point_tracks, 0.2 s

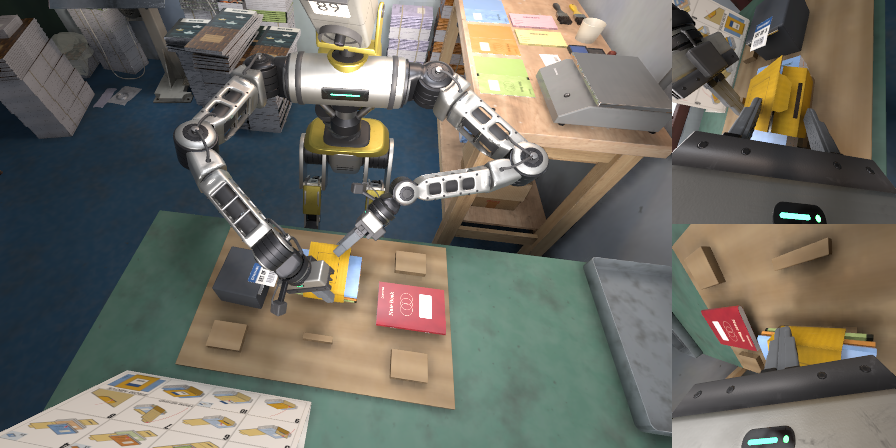R -17 169 757, 49 57 66, -86 18 49, 0. L 12 59 819, -72 66 20, 11 -17 98, 60. Base. Camera 790, 0 -58 -81
0: (298.3, 271.5, 0.678)
1: (331.2, 295.4, 0.753)
2: (323.9, 296.0, 0.762)
10: (375.3, 214.6, 0.796)
11: (341.2, 242.9, 0.858)
12: (338.0, 250.4, 0.780)
base: (0.000, 0.000, 0.000)

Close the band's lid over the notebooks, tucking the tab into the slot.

0: (298.2, 271.6, 0.678)
1: (331.0, 295.5, 0.753)
2: (323.8, 296.1, 0.762)
10: (375.0, 217.3, 0.786)
11: (341.1, 243.5, 0.856)
12: (337.5, 254.1, 0.780)
